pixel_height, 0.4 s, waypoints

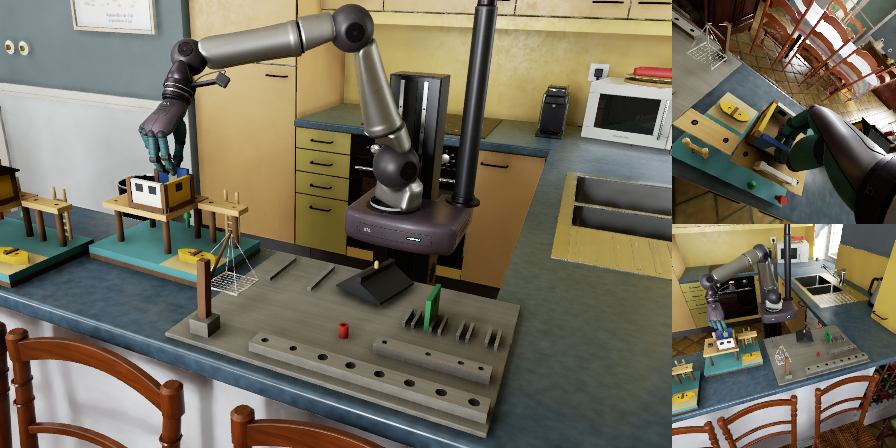R -329 309 1089, 5 100 4, -41 6 -91, 3, tips 15 38 124, 24 56 125, 6 57 125, -10 43 56, -22 42 51. Base. Camera 496, 1 36 93, 100 -3 0

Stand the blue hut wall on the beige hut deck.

R173172175500500500497t502511496i499493497m499495498r500500500l501499501 B500500500
